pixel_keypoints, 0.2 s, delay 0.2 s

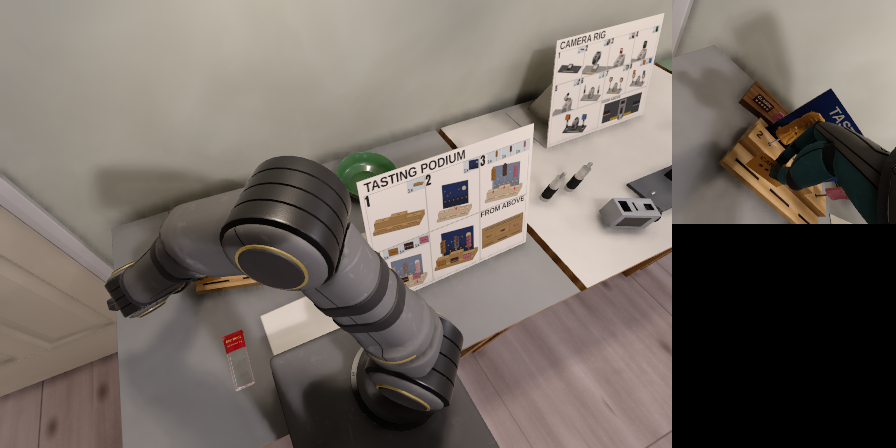R -275 100 671, 9 53 85, -8 -84 53, 0, tips 13 33 104, 14 44 105, 5 38 54. Base. Head -23 55. Camera 722, 0 -57 -82

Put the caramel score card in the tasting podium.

R346536570371579561372567560t500504499i501495498m500499501 B500500500 E501499
